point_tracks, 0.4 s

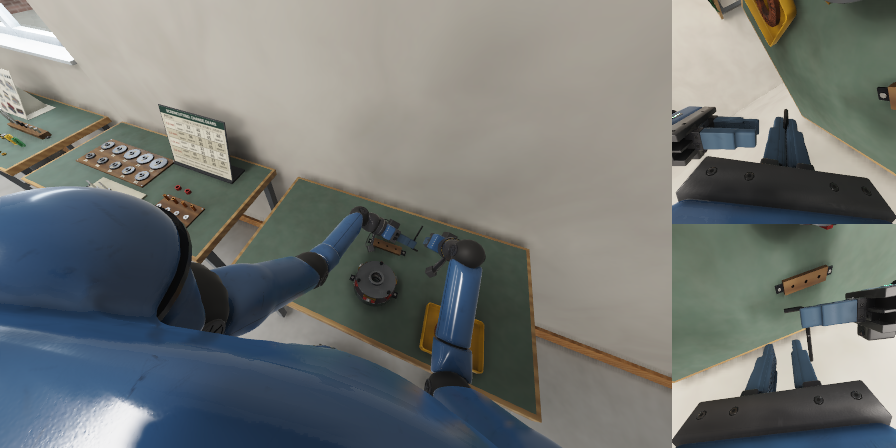R 335 68 789, 1 -3 100, -89 -46 0, 24. L 283 74 841, 89 46 8, -1 -16 99, 6. Base. Camera 1759, 0 -58 -82
0: (446.6, 247.3, 0.670)
1: (435.7, 245.2, 0.789)
2: (424.6, 239.6, 0.789)
10: (382.7, 228.1, 0.831)
11: (409.3, 241.8, 0.854)
12: (411.6, 243.5, 0.828)
base: (0.000, 0.000, 0.000)

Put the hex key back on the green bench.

0: (441.2, 239.6, 0.666)
1: (430.2, 234.4, 0.786)
2: (419.5, 228.7, 0.783)
10: (382.7, 228.3, 0.831)
11: (409.6, 242.2, 0.851)
12: (411.4, 243.5, 0.831)
